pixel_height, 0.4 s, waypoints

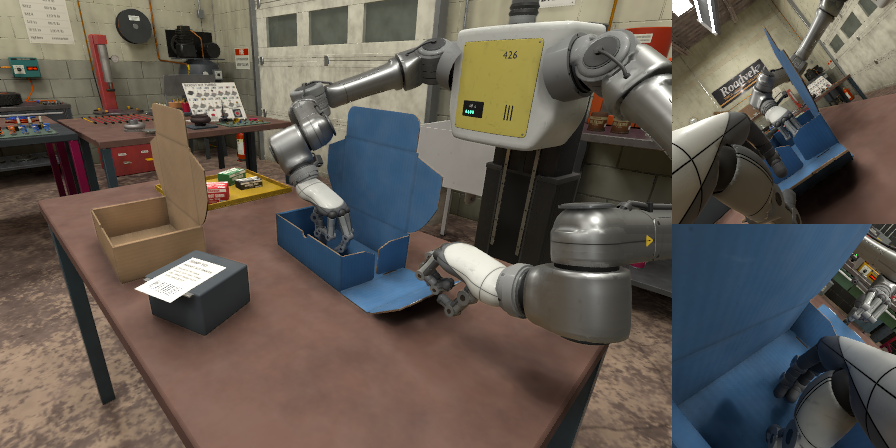R -7 366 779, 0 100 -1, 76 -1 -65, 31, tips 15 27 132, 25 72 134, 7 77 134, -11 44 70. L 160 330 523, -34 81 48, 47 59 -66, 6, tips 17 -35 122, 18 -67 123, 7 -47 81, -11 -43 71. Base. Camera 383, 0 38 93, 100 -1 0

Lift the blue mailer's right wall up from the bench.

R331248003500500499507t499497501i501506501m500501501r500500500 L430294044500500500522t498514500i499487500m500500500r500500500 B500500500
